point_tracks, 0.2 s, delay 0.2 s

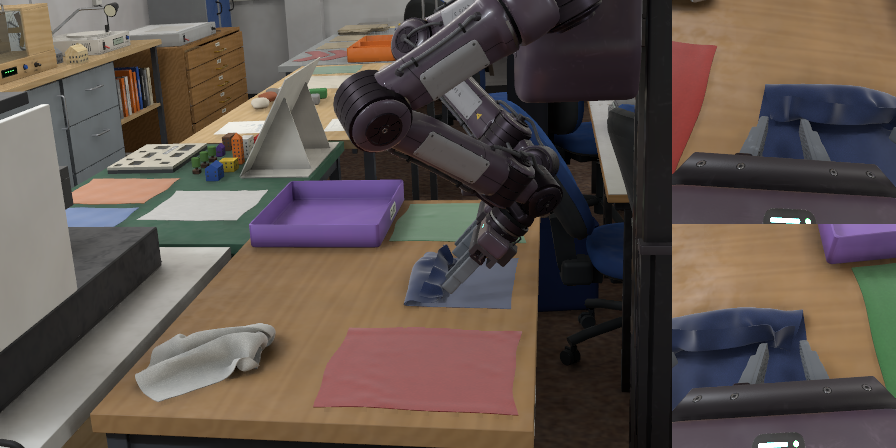R 233 42 1826, -61 71 35, 20 -29 94, 40. L 197 94 1661, -60 71 36, 21 -30 93, 40. Base. Camera 618, -7 -95 -29
0: (503.4, 199.1, 1.784)
1: (459.0, 251.0, 1.798)
2: (461.7, 240.8, 1.854)
10: (499.0, 228.4, 1.617)
11: (453.5, 272.6, 1.689)
12: (450.1, 285.1, 1.633)
base: (0.000, 0.000, 0.000)

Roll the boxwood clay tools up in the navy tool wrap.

0: (497.0, 199.4, 1.784)
1: (452.7, 251.3, 1.798)
2: (455.5, 241.1, 1.855)
10: (491.6, 228.8, 1.617)
11: (446.3, 273.0, 1.688)
12: (442.7, 285.5, 1.632)
base: (-0.010, -0.002, 0.000)
